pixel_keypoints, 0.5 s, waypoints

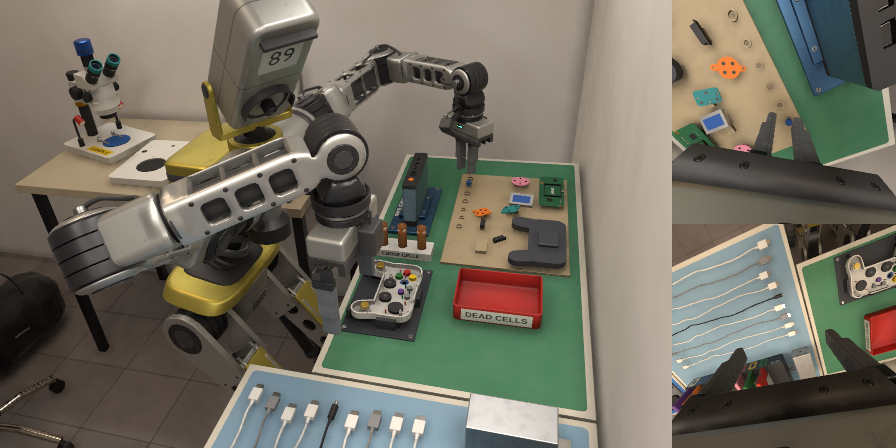R 18 89 761, 9 83 55, 39 -53 75, 110. L 302 -134 1369, 8 84 54, -55 -41 73, 23. Base. Camera 738, -9 -83 -54

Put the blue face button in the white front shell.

R505485500 L634352528625417527639426528
